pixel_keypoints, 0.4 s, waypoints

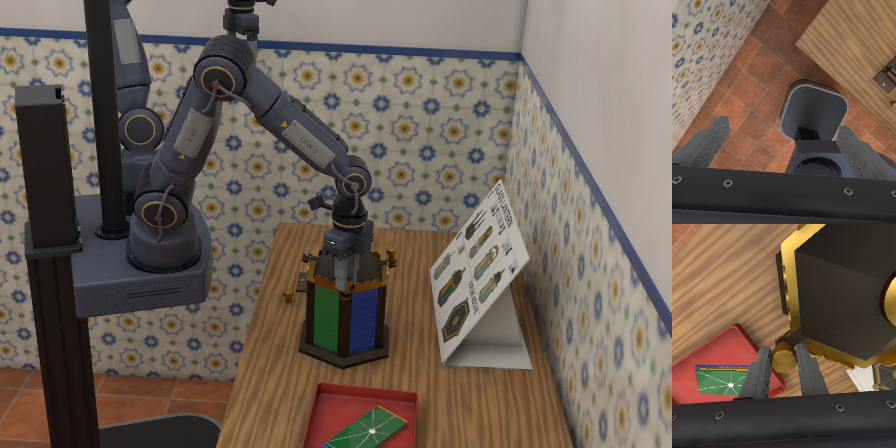R 20 113 1713, -4 91 42, 58 -32 75, 25. L -243 -428 2222, -4 91 42, 51 38 -77, 110. Camera 1040, 4 -90 -43

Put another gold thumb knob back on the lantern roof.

R512504500504590502514579499 L405183500
